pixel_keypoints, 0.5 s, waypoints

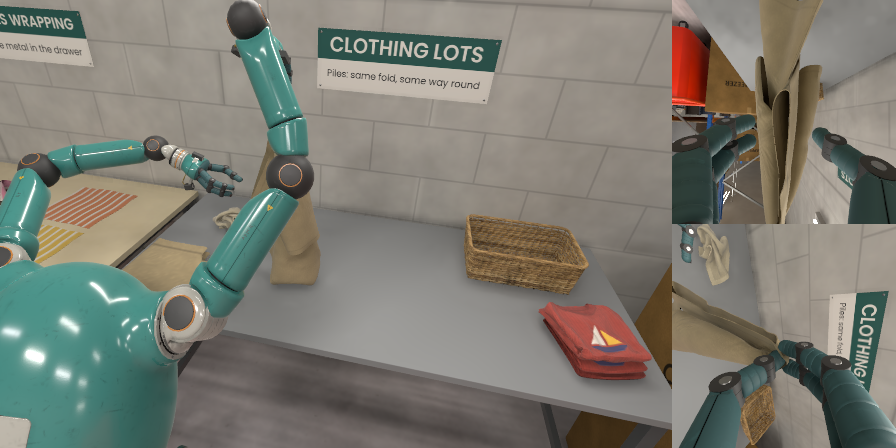R -130 -349 963, 16 14 98, 20 -97 10, 0, tips 0 -7 146, 12 2 147, -12 5 147. L -302 -117 1146, 90 42 12, 13 -51 85, 59, tips 0 39 145, 12 -38 147, -12 -37 147. Base. Camera 828, 4 -85 -52

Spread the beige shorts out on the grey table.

R431247499446293499447282499t500527483i500478487m500480489 L380429507422446510414466504t500501500i500500500m500500500
